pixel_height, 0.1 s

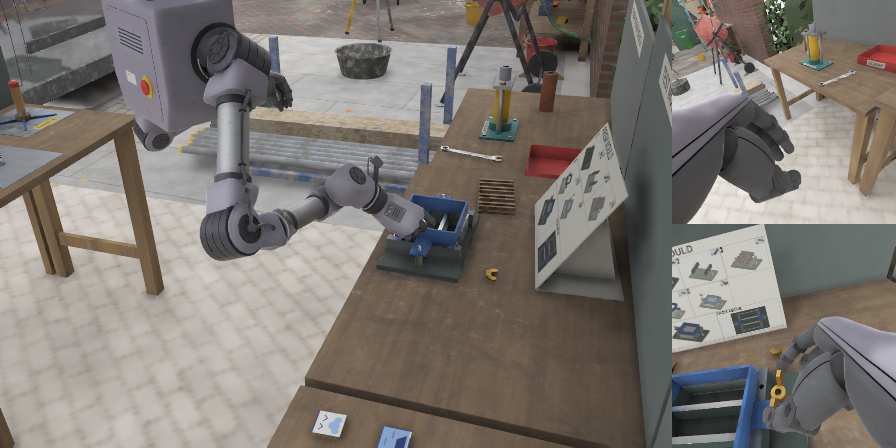R 170 751 1296, 37 71 60, 79 9 -60, 27, tips 14 16 125, 23 72 126, 5 45 66, -12 42 58, -28 40 53. L -183 679 1930, 34 93 -16, -55 5 -83, 20, tips 16 -30 124, 22 -65 125, 5 -64 126, -12 -65 122, -32 -65 109. Base. Camera 890, -1 50 87, 100 3 0

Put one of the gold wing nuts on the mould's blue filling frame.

R418227126500500501485t501505500i500495499m500500500r500499501l500499501 L283104212500500500501t500500501i500500500m500499500r500500500l500501500
